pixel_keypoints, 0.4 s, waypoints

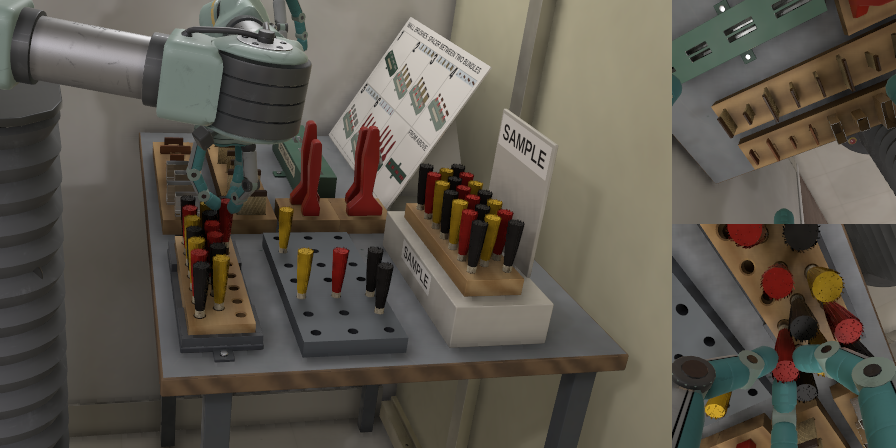R -148 -32 1150, -10 91 40, -69 -35 64, 14, tips 0 -13 145, 13 8 145, -13 8 145. L -113 -296 1418, -10 91 40, 32 41 -85, 142, tips 0 82 147, 71 -41 147, -71 -41 147. Base. Camera 557, 10 -91 -40

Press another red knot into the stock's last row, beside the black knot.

R395357506397488508384476505t500521487i473483480m528486480 L437135500 B500500500
